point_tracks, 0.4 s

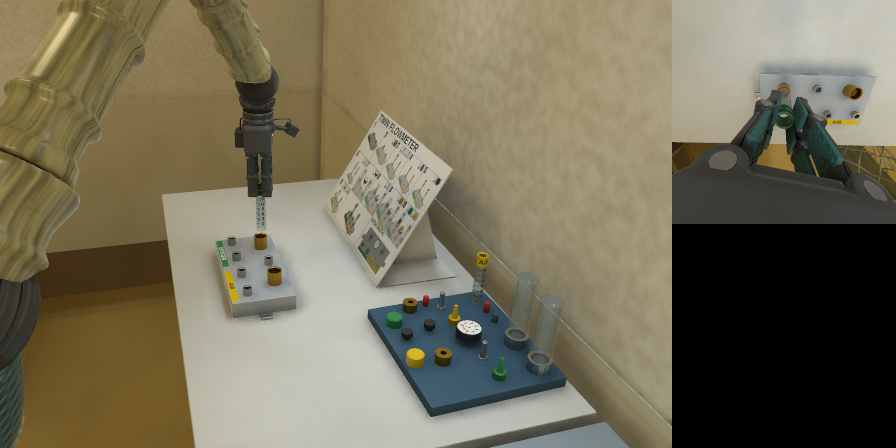R -166 -82 1384, -3 89 45, 2 45 -89, 18. Base. Camera 743, 3 -89 -45
0: (257.7, 133.0, 1.330)
1: (260.0, 182.1, 1.401)
2: (258.5, 188.9, 1.367)
base: (0.000, 0.000, 0.000)

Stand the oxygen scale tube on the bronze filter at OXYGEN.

0: (256.8, 142.9, 1.340)
1: (259.1, 191.4, 1.409)
2: (257.8, 197.8, 1.379)
